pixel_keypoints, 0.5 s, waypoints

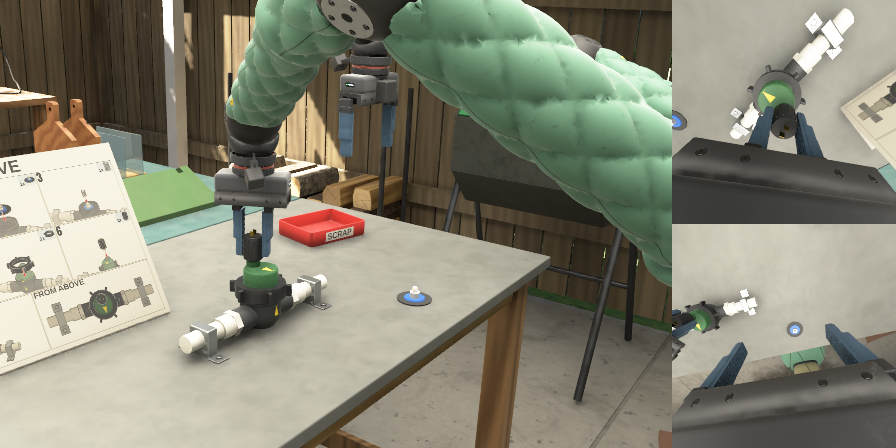R 54 -139 1265, -3 95 30, 61 -22 76, 110. L -130 37 1146, -3 95 30, -99 -6 8, 30. Camera 511, 3 -95 -30

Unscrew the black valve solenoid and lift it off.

R533276500508388500551373500 L417423500398532500438535499
